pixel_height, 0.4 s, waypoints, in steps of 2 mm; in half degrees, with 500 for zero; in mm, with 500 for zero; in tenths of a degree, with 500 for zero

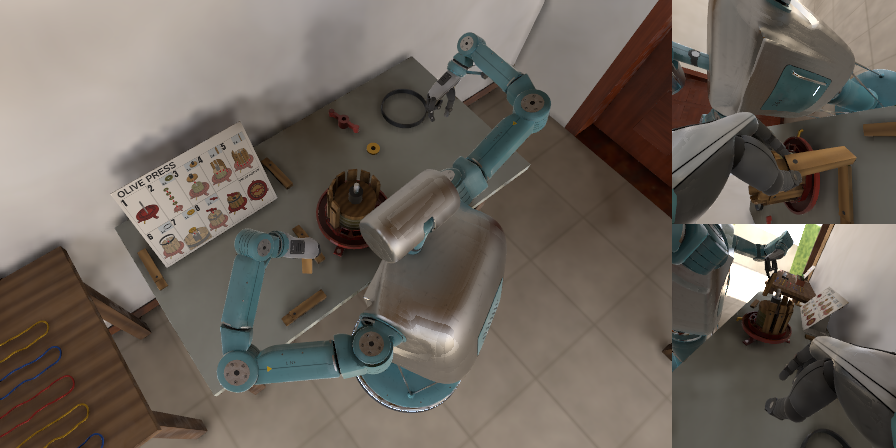R 346 1161 947, 12 94 -32, -93 -1 -37, 19, tips 15 23 125, 15 71 126, 6 43 74. L -67 1141 477, 2 90 44, -100 1 4, 13, tips 15 -27 125, 15 -66 126, 7 -45 63. Base. Camera 2107, 1 90 43, 100 -1 0

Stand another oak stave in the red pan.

R439115473500500500501t500500500i500500500m500500500 L338220481528538493487t501491498i501510498m500500501 B500500500
